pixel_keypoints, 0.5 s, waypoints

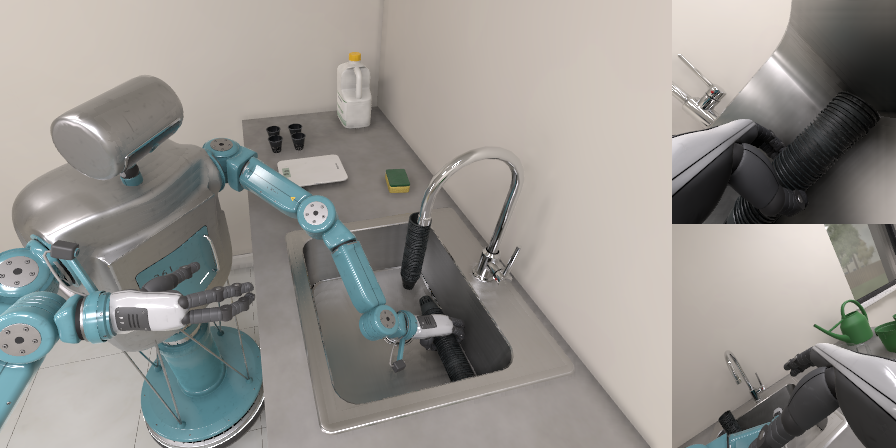R -175 82 540, 56 -27 78, 83 23 -51, 96, tips 15 -12 123, 21 106 124, 4 106 125. L 273 293 911, 43 58 69, -88 46 16, 51, tips 15 -14 124, 21 -80 125, 4 -80 125. Camera 1589, -1 -76 -65

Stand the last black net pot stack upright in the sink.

R302638500 L594620492601672467620653477t501488498i500509499m500506499
